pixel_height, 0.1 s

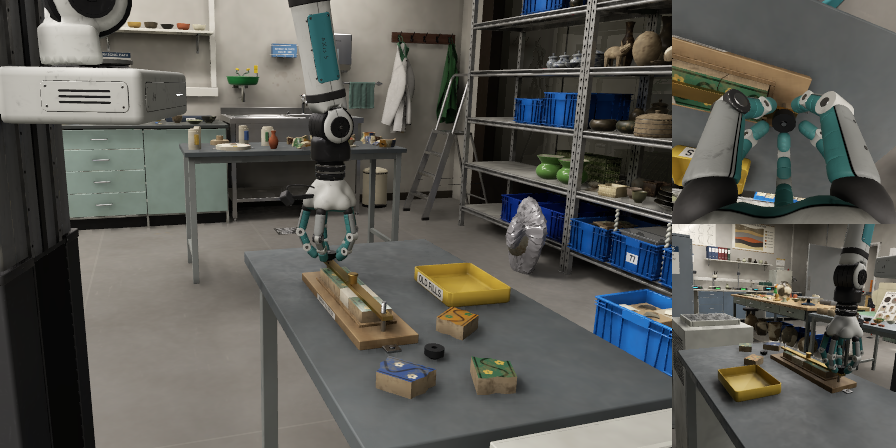R -9 332 1165, 0 100 -1, 35 1 94, 39, tips 0 -28 146, 26 -9 147, 16 23 146, -16 22 146, -27 -9 146. Base. Camera 397, 0 23 97, 100 -2 0

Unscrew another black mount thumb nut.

R328250066500552500501t500501500i500500500m501500500r500500500l500500500 B500500500
